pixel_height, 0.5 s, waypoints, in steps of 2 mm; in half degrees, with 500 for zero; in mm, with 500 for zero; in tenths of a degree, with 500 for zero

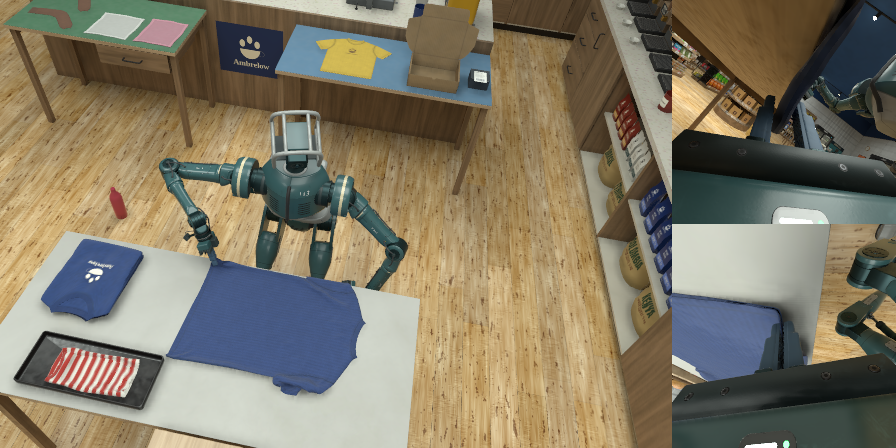R -382 1788 1325, 30 89 -33, 7 32 94, 3. L 114 1903 1281, -85 -47 -23, 3 -47 88, 23. Base. Camera 2618, 5 75 66, 100 -7 0

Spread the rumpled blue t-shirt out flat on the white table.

R214261415500500500502 L329290358500500500484 B500500500
